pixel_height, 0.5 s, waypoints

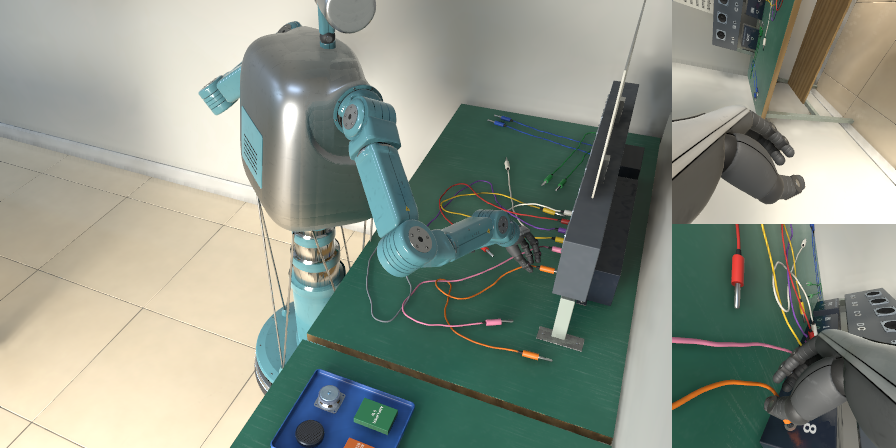R 441 1072 1178, 49 84 -24, 44 0 90, 18, tips 15 30 124, 21 63 125, 4 63 126. L -145 1006 2016, 19 85 50, -94 1 35, 25, tips 15 -27 124, 21 -66 125, 4 -67 125. Base. Camera 1114, -3 62 79, 100 4 0

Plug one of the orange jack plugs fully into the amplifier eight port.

R530262043500500500483t500507500i500491500m500489500 L307094109500500500499t500500500i500499500m500499500 B500500500
